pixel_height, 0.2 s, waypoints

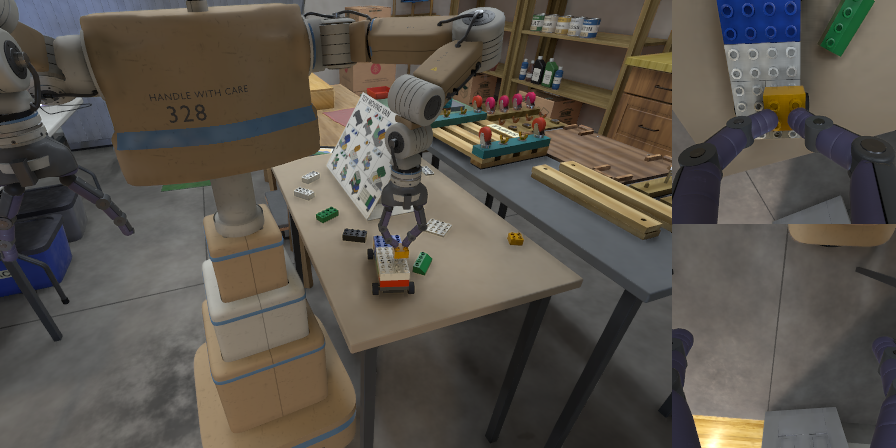R -390 298 442, 0 100 0, 93 0 38, 126, tips 0 -74 146, 0 74 147. L 127 482 672, 0 100 1, 100 0 2, 6, tips 0 11 146, 0 -12 146. Base. Camera 604, -2 54 84, 100 3 0

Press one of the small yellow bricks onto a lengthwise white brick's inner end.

R070237306500500500500 L400242117499500501494t500493497i500510495 B500500500
